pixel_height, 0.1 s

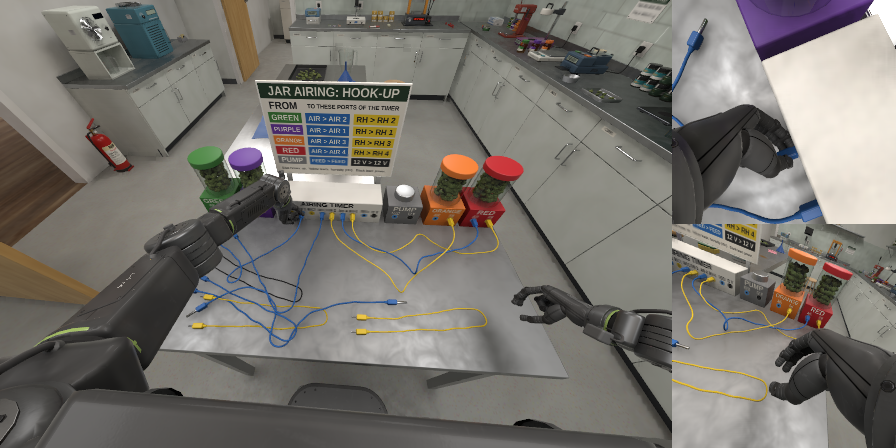R 419 510 177, -37 93 6, 16 0 99, 21, tips 12 23 104, 20 56 105, 5 56 105, -9 34 55, -18 32 50. L -134 608 558, 65 68 34, 71 -70 4, 7, tips 6 -28 103, 19 -47 105, 5 -49 105, -9 -36 47, -18 -36 43. Base. Head 4 50. Camera 652, 0 77 64, 100 0 0

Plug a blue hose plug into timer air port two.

R520307141500500500499t500500500r500500500l500500500 L299213043501500500501t500500500i500499500m500499500r500500500l500500500 B500500500
